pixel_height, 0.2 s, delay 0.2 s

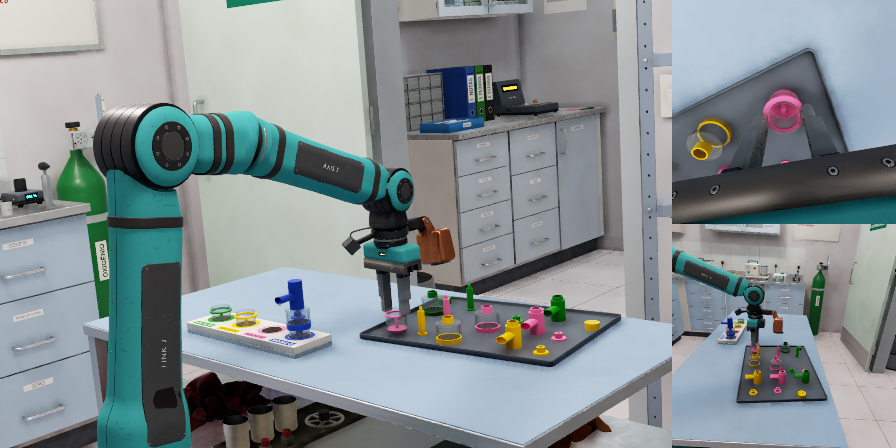R 74 472 1735, 0 100 0, -64 0 77, 38. Camera 530, -1 17 98, 100 8 0

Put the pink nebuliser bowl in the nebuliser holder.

R359291081500497500496
